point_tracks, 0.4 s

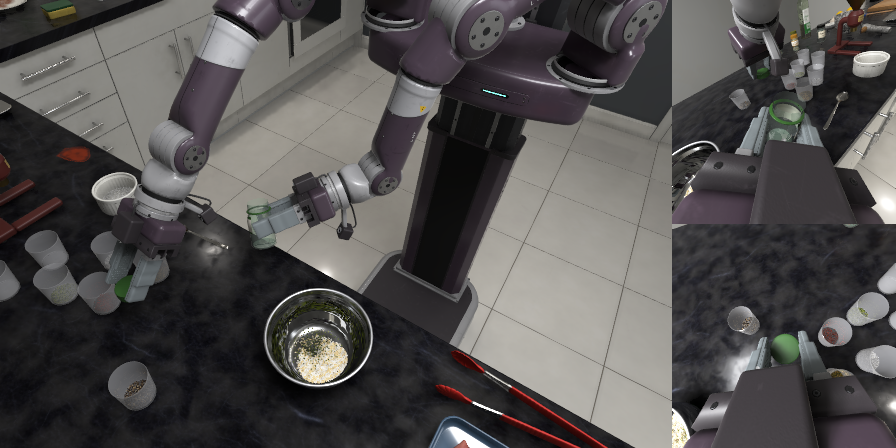R -315 91 652, -43 88 19, -78 -47 40, 41. L -129 -1 741, -92 39 -6, -22 -36 91, 42. Camera 670, 3 -68 -73
0: (153.5, 212.4, 0.629)
1: (137.9, 293.9, 0.640)
2: (114.2, 272.8, 0.665)
10: (324.2, 194.9, 0.748)
11: (258.7, 216.0, 0.769)
12: (260.8, 228.9, 0.713)

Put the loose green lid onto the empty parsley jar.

0: (162.6, 208.4, 0.635)
1: (145.0, 287.4, 0.648)
2: (125.0, 270.2, 0.668)
10: (321.5, 202.5, 0.774)
11: (257.1, 219.2, 0.791)
12: (260.5, 236.0, 0.750)
